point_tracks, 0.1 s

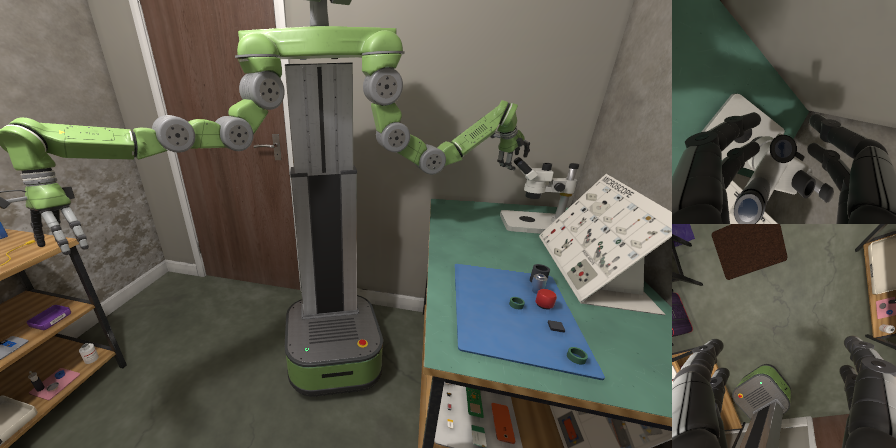R -687 48 781, 7 96 28, -86 -9 50, 126, tips 18 -74 147, 18 74 147, -18 74 147, -18 -74 147. L 742 -267 1294, 53 53 66, 69 -72 2, 53, tips 19 35 147, 18 -34 147, -18 -35 147, -18 35 147. Base. Camera 1348, -3 -91 -42
0: (44.7, 195.2, 0.747)
1: (73.7, 245.8, 0.745)
2: (48.7, 238.9, 0.817)
3: (0.018, -0.074, 0.147)
4: (0.018, 0.074, 0.147)
5: (-0.018, 0.074, 0.147)
6: (-0.018, -0.074, 0.147)
10: (509.2, 138.3, 1.215)
11: (519.9, 152.4, 1.295)
12: (508.0, 165.0, 1.293)
13: (0.019, 0.035, 0.147)
14: (0.018, -0.034, 0.147)
15: (-0.018, -0.035, 0.147)
16: (-0.018, 0.035, 0.147)
base: (0.000, 0.000, 0.000)

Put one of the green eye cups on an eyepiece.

10: (508.7, 137.3, 1.212)
11: (519.5, 151.6, 1.292)
12: (507.6, 164.2, 1.291)
15: (-0.018, -0.034, 0.147)
